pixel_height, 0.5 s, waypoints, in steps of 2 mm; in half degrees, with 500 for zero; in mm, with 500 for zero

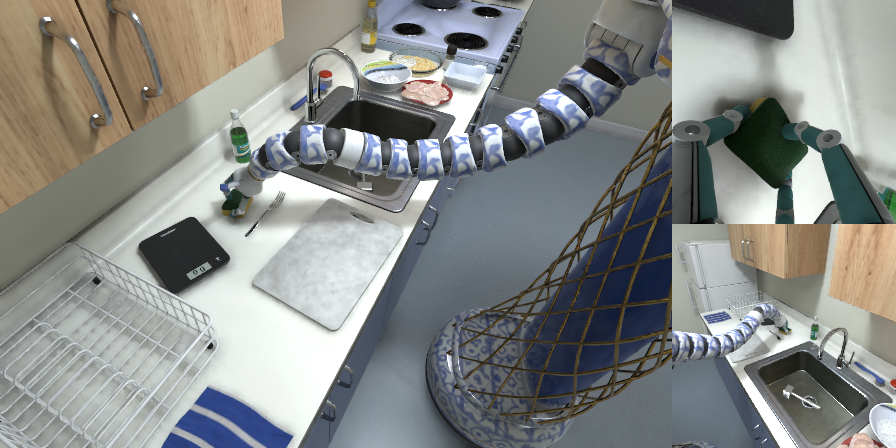R -299 783 831, -60 78 15, -16 -31 94, 57, tips 0 -50 147, 5 3 145, -45 29 147. Camera 1677, 1 73 68, 100 -2 0

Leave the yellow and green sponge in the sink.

R242179455500503499485t500503501i498499499m504495500
